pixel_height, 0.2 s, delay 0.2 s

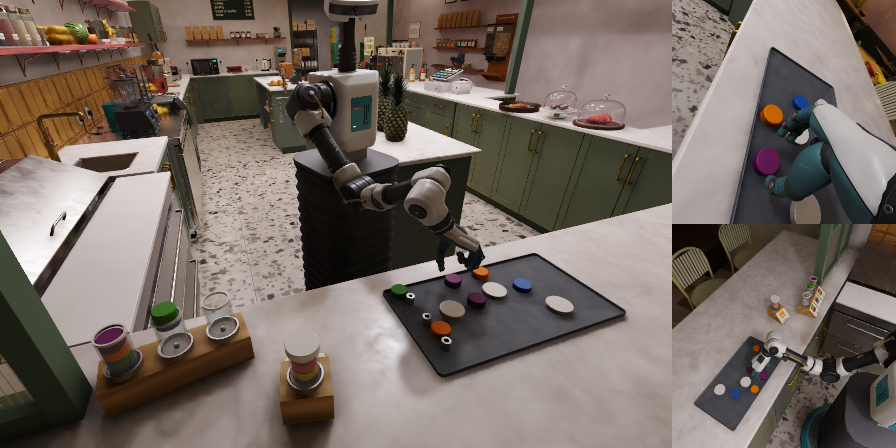R 293 518 703, 0 100 -1, 100 0 5, 54, tips 15 12 124, 24 81 125, 6 81 125, -10 41 66, -22 39 59. Base. Camera 580, -1 48 88, 100 2 0

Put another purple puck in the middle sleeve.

R454267057500500500501t500500500m500500501r500500500l500500500 B500500500
